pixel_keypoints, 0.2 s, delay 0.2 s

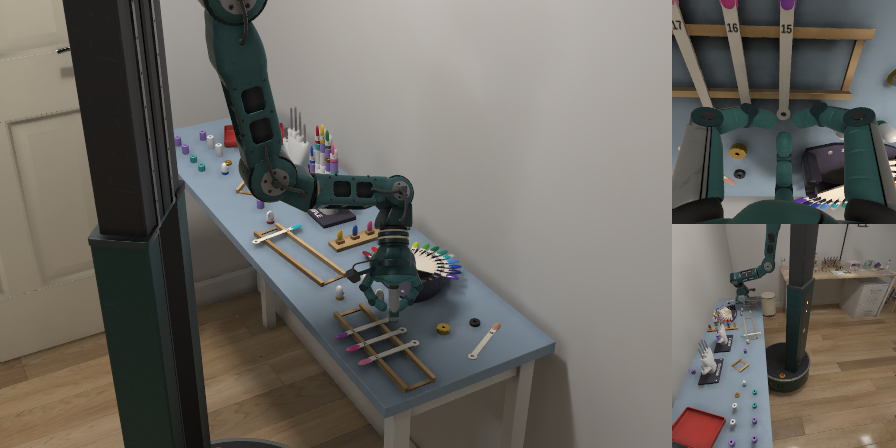R 111 177 1803, 1 86 51, 0 -51 86, 21, tips 0 -19 136, 16 9 137, -16 9 137. Base. Camera 1870, -1 -86 -50

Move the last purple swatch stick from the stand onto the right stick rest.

R560502506559585507558571504t500500500i499500500m500500500 B500500500
